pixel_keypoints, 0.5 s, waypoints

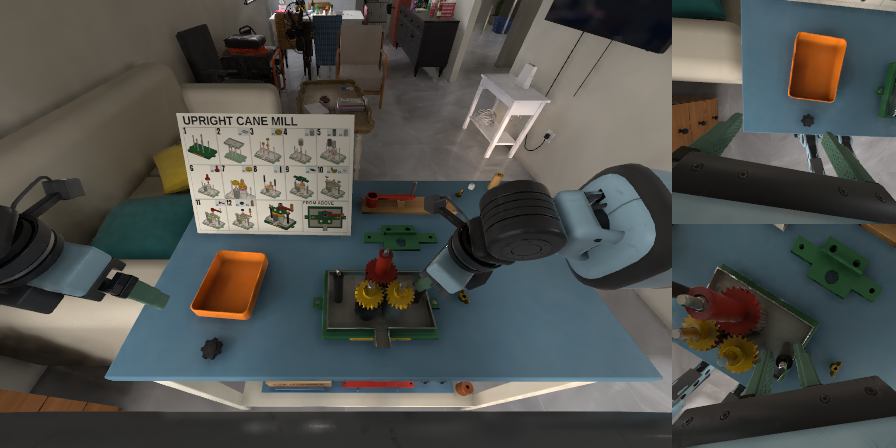R 167 101 447, -18 50 85, 71 -52 46, 28. L -311 100 347, 2 54 84, 98 14 -11, 110. Base. Head 0 48. Camera 510, 0 -67 -74

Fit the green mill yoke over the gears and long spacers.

R638521443585580452599556456 L196549499 B500500500
